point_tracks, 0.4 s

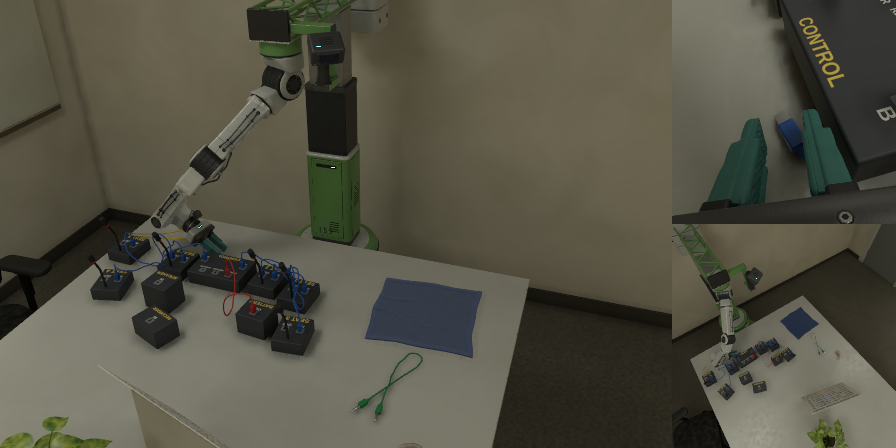R -419 95 2345, 76 65 -10, -49 46 -74, 30. Base. Camera 1314, -3 -86 -51
0: (194.5, 227.7, 2.356)
1: (223.2, 245.9, 2.363)
2: (214.6, 252.7, 2.326)
base: (0.000, 0.000, 0.000)

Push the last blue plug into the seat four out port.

0: (198.0, 233.7, 2.361)
1: (226.6, 252.0, 2.367)
2: (218.0, 258.8, 2.330)
